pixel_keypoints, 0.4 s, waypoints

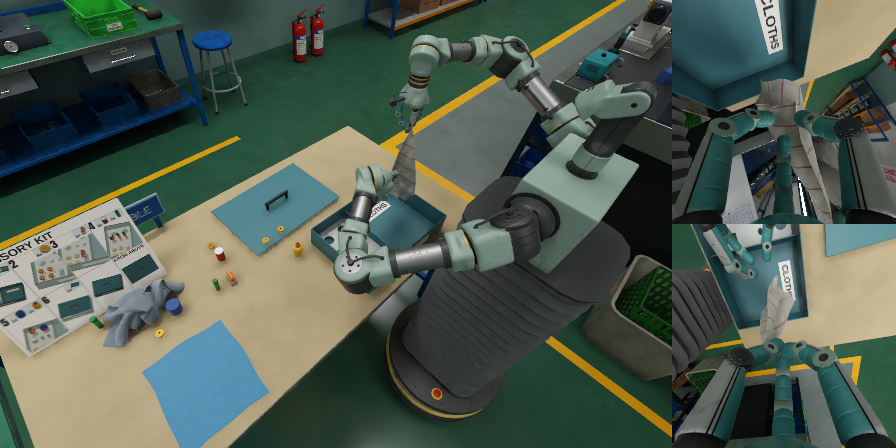R 235 -321 1135, -5 64 77, -5 -77 64, 0, tips 0 -9 148, 2 3 145, -7 3 148. L 171 -139 1194, 33 -6 94, -87 -40 28, 27, tips 0 22 145, 18 -10 145, -19 -12 145. Base. Camera 1062, 5 -64 -77

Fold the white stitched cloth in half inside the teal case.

R578303500571363487568345513t500533476i469480469m537479464 L535431523541429519554442512t500505501i505497502m497499502 B500500500
